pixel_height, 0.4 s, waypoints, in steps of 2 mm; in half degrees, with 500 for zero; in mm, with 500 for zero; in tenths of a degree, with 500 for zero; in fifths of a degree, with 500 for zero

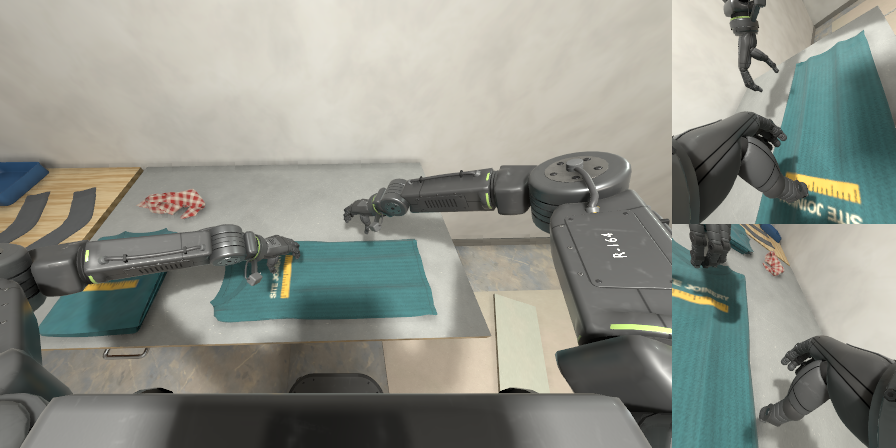R 67 563 434, 0 100 0, -77 0 63, 60, tips 13 3 105, 17 76 105, 3 76 105, -11 76 103, -23 77 91. L -142 563 300, -1 100 0, -76 0 -66, 59, tips 13 -3 104, 17 -76 105, 3 -75 106, -10 -76 102, -23 -77 91. Base. Head 0 52. Camera 1501, 0 79 61, 100 0 0

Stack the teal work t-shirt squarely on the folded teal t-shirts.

R324241425500442500501t500500500i500500500m500500500r500500500l500500500 L321302426500564499501t500500500i500500500m500500500r500500500l500500500
